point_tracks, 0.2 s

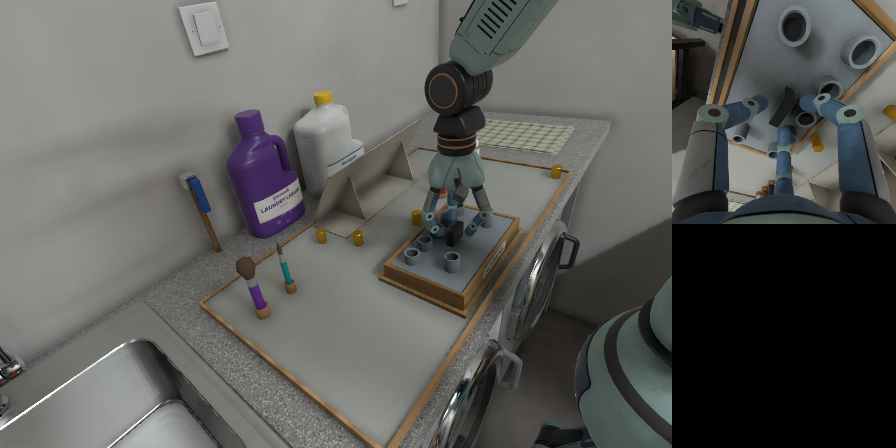R 220 1 654, 16 83 54, -74 -26 62, 43, tips 0 -30 147, 25 15 147, -25 15 147. Base. Camera 475, -15 -82 -55
0: (454.6, 164.8, 0.589)
1: (469.2, 228.2, 0.634)
2: (437.2, 219.4, 0.673)
3: (0.000, -0.030, 0.147)
4: (0.025, 0.015, 0.147)
5: (-0.025, 0.015, 0.147)
base: (0.000, 0.000, 0.000)

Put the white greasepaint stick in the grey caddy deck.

0: (455.5, 149.9, 0.585)
1: (470.1, 214.7, 0.631)
2: (437.9, 206.6, 0.669)
4: (0.026, 0.015, 0.147)
5: (-0.027, 0.015, 0.147)
